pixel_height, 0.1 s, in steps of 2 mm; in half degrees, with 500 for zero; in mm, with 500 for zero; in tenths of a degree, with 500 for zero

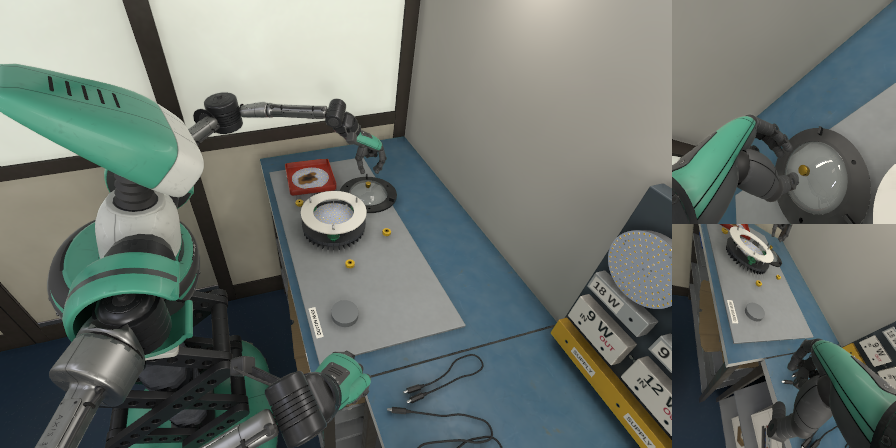R -13 650 291, 1 100 1, 50 -1 87, 30, tips 16 16 107, 16 78 107, 6 43 74, -10 40 66, -21 39 60. L 96 692 1030, -1 100 1, -97 -1 -24, 28, tips 15 -25 125, 24 -69 125, 7 -69 126, -10 -40 66, -21 -39 60. Base. Camera 1605, -1 67 74, 100 1 0

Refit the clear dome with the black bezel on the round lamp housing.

R333396478500500500501t500499501i500501500m500500500l500500500 L368170452500500500501t500501500i500500500m500500500r500500500l500500500 B500500500
